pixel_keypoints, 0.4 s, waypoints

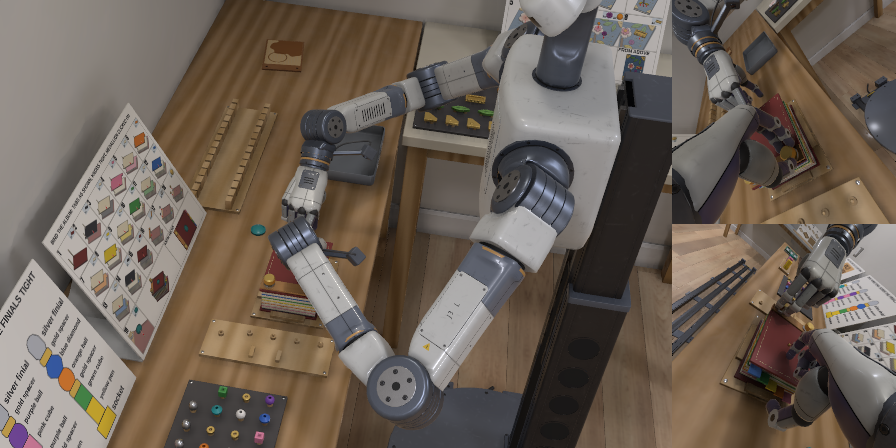R -55 25 1867, -10 85 52, -24 49 -84, 41, tips 15 8 117, 15 86 118, 6 43 74, -10 40 66, -21 39 60. L -46 112 1738, -6 75 66, -17 65 -74, 13, tips 15 -33 124, 24 -61 125, 6 -61 124, -10 -43 56, -22 -42 51. Base. Camera 1325, 6 -75 -66

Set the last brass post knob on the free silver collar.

R477440500476507499468528501t500500500i500500500m500500500r500500500l500500500 L477517501472591504477581498t502483495i498509497m500507497r500500500l501501501 B500500500
